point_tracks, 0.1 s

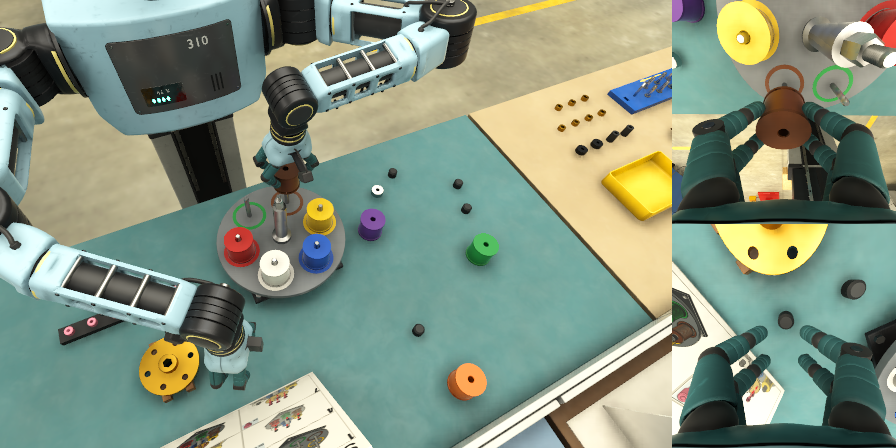R -173 237 696, -7 53 84, 6 -84 54, 33, tips 19 -25 131, 19 24 131, -19 24 131, -19 -24 131. L -101 -105 797, -15 37 92, -89 35 -28, 37, tips 19 26 130, 19 -27 131, -19 -26 131, -19 26 130. Base. Camera 783, 7 -53 -84
0: (225.1, 338.5, 0.595)
1: (233.2, 374.2, 0.682)
2: (239.0, 343.3, 0.710)
3: (0.019, -0.025, 0.131)
4: (0.019, 0.024, 0.131)
5: (-0.019, 0.024, 0.131)
6: (-0.019, -0.024, 0.131)
10: (286.7, 135.9, 0.687)
11: (271.3, 174.8, 0.789)
12: (297.7, 166.0, 0.805)
13: (0.019, 0.026, 0.130)
14: (0.019, -0.027, 0.131)
15: (-0.019, -0.026, 0.131)
16: (-0.019, 0.026, 0.130)
base: (0.000, 0.000, 0.000)

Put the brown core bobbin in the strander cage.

0: (225.2, 338.5, 0.595)
1: (233.2, 374.2, 0.682)
2: (239.0, 343.2, 0.710)
5: (-0.019, 0.025, 0.131)
10: (286.8, 143.8, 0.703)
11: (275.1, 179.8, 0.807)
12: (294.3, 173.4, 0.819)
13: (0.018, 0.005, 0.123)
14: (0.019, 0.007, 0.117)
15: (-0.019, 0.006, 0.117)
16: (-0.019, -0.005, 0.117)
